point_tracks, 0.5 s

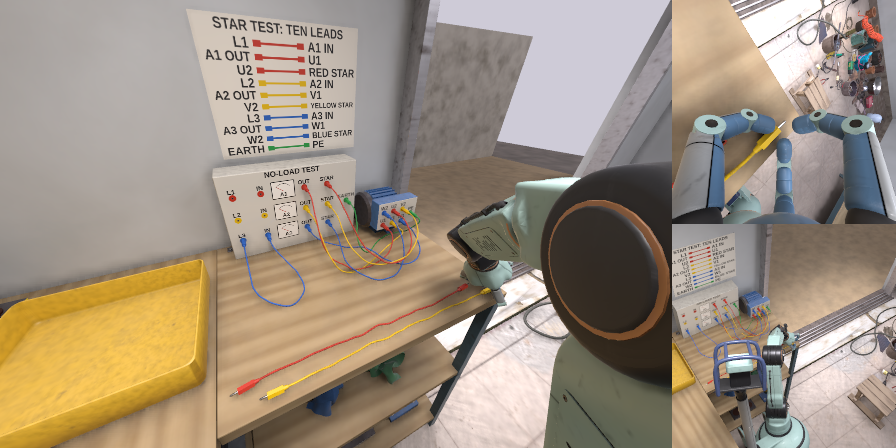R 412 164 591, 56 55 61, 71 5 -70, 22, tips 0 -19 133, 16 9 133, -17 10 133. Base. Head -24 30. Camera 1307, 0 -86 -51
0: (484.2, 265.2, 0.518)
1: (481.9, 283.2, 0.606)
2: (501.1, 287.2, 0.577)
3: (0.000, -0.019, 0.133)
4: (0.016, 0.009, 0.133)
5: (-0.017, 0.010, 0.133)
base: (0.000, 0.000, 0.000)
head: (-0.420, 0.532)

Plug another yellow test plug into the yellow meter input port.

0: (479.7, 270.2, 0.520)
1: (478.1, 287.2, 0.608)
2: (497.1, 291.5, 0.578)
5: (-0.016, 0.009, 0.133)
head: (-0.419, 0.532)
